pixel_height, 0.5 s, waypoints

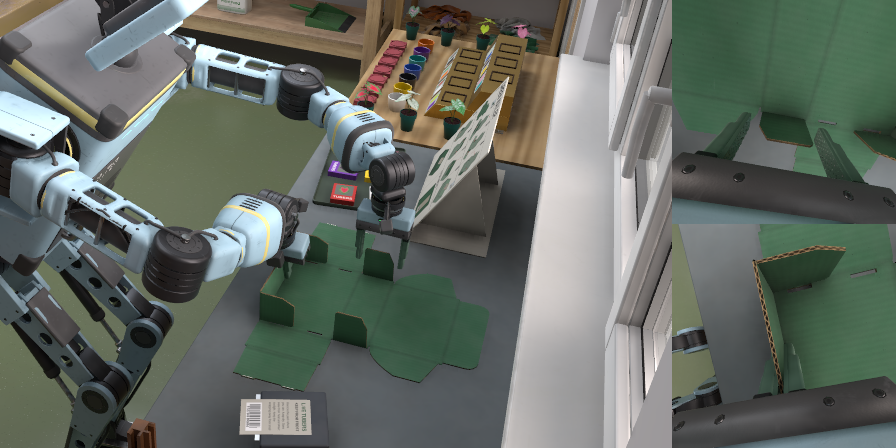R -24 1086 1435, 11 94 32, 96 -2 -28, 3. L 176 1047 1453, 0 100 0, -95 0 31, 80. Base. Camera 1108, 4 55 83, 100 -8 0

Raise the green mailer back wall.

R283275009500500501498 L375264038500500499500 B500500500
